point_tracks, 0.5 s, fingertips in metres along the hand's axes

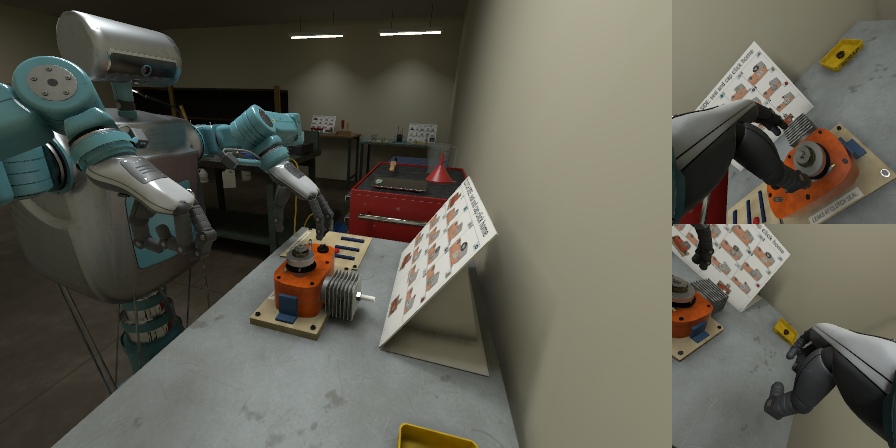R -215 46 402, -3 93 37, 95 13 -27, 27, tips 16 18 106, 16 76 108, 6 43 74. L -75 11 622, -3 93 37, -95 -14 27, 77, tips 15 -1 124, 23 -93 126, 6 -93 126. Base. Camera 430, 3 -93 -37
0: (158.4, 168.3, 0.358)
1: (161.4, 254.5, 0.408)
2: (189.7, 260.3, 0.395)
3 thumb: (0.016, 0.018, 0.106)
4 index: (0.016, 0.076, 0.108)
5 middle: (0.006, 0.043, 0.074)
10: (298.2, 171.1, 0.578)
11: (278.1, 225.1, 0.635)
12: (321.1, 231.7, 0.609)
13 thumb: (0.015, -0.001, 0.124)
14 index: (0.023, -0.093, 0.126)
15 middle: (0.006, -0.093, 0.126)
base: (0.000, 0.000, 0.000)

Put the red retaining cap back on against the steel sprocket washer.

0: (158.5, 168.4, 0.358)
1: (161.6, 254.5, 0.408)
2: (189.7, 260.3, 0.395)
3 thumb: (0.016, 0.018, 0.107)
10: (298.2, 171.0, 0.578)
11: (279.3, 225.3, 0.634)
12: (319.8, 231.4, 0.610)
13 thumb: (0.015, 0.009, 0.124)
14 index: (0.017, -0.103, 0.124)
15 middle: (0.005, -0.051, 0.098)
